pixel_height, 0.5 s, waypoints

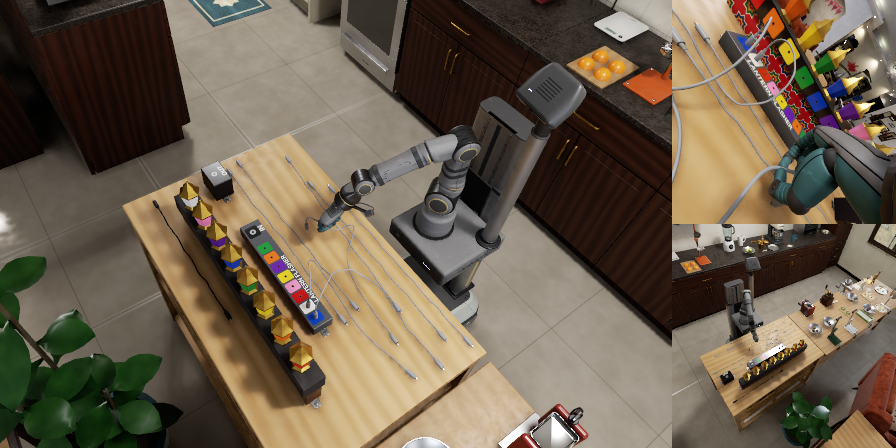R 42 1358 999, -12 98 17, -82 0 -58, 0, tips 15 32 90, 16 44 92, 6 38 53. Base. Camera 1444, 4 80 60, 100 -5 0

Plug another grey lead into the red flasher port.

R331244033511500508501t501509495i502491494m500500500 B500500500
